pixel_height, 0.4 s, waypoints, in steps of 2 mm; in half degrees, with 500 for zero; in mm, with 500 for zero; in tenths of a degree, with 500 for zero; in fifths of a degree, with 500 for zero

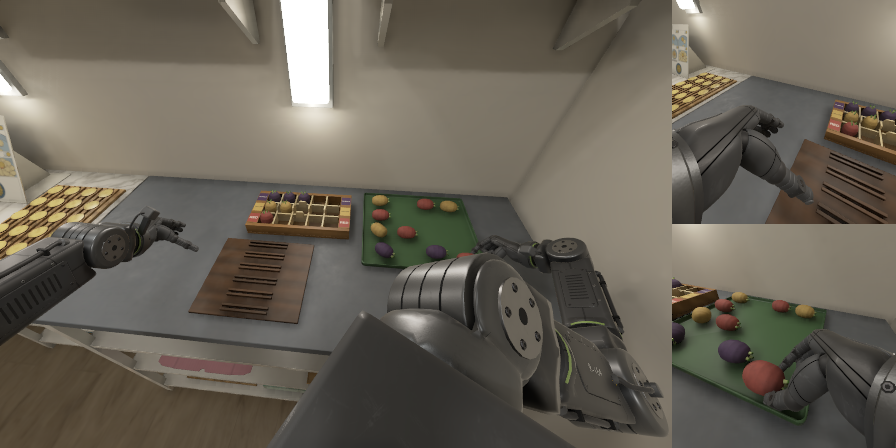R 391 571 436, -61 79 4, 6 0 100, 22, tips 12 10 104, 13 52 105, 5 36 54, -8 34 49, -18 33 44. L -349 439 396, 49 80 36, 66 -7 -75, 81, tips 13 10 103, 18 -89 104, 3 -90 105, -11 -90 102, -24 -88 86. Base. Head -54 45. Camera 1471, 0 71 71, 100 0 0

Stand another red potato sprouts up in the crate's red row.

R451237480530470490485t502520497i503482493m500501498r499502498l500501499 L185236516 B500500500
